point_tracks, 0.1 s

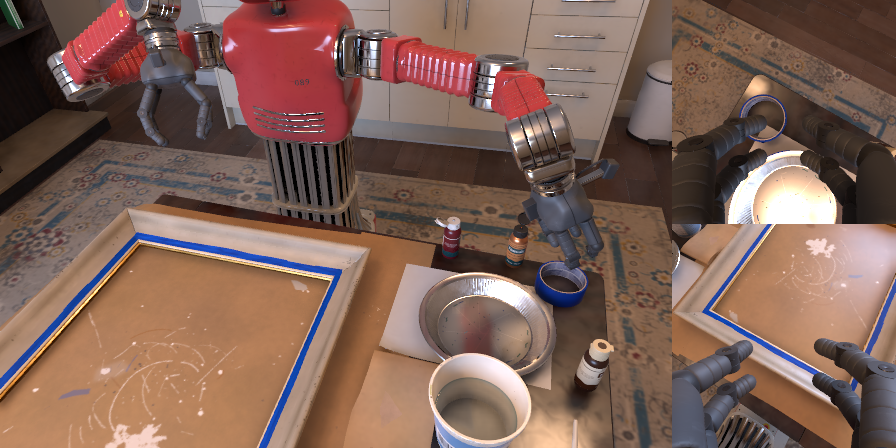R -283 -163 896, 17 98 14, -97 19 -12, 55, tips 18 -36 147, 18 35 146, -18 35 147, -18 -36 146. L 382 35 788, 48 63 61, 15 63 -76, 31, tips 19 24 146, 18 -24 146, -18 -24 147, -18 24 146. Camera 714, -7 -76 -64
0: (166.5, 67.4, 0.879)
1: (201.5, 130.6, 0.900)
2: (160.1, 137.5, 0.891)
3: (0.018, -0.036, 0.147)
4: (0.018, 0.035, 0.146)
5: (-0.018, 0.035, 0.147)
6: (-0.018, -0.036, 0.146)
10: (556.2, 195.0, 0.714)
11: (579.9, 255.2, 0.768)
12: (563.4, 234.1, 0.807)
13: (0.019, 0.024, 0.146)
14: (0.018, -0.024, 0.146)
15: (-0.018, -0.024, 0.147)
16: (-0.018, 0.024, 0.146)

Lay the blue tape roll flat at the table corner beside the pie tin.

0: (166.6, 67.4, 0.879)
1: (201.7, 130.6, 0.900)
2: (160.1, 137.5, 0.891)
4: (0.018, 0.036, 0.146)
5: (-0.018, 0.036, 0.147)
10: (555.9, 190.9, 0.710)
11: (579.9, 251.6, 0.764)
12: (563.3, 230.4, 0.803)
14: (0.018, -0.024, 0.147)
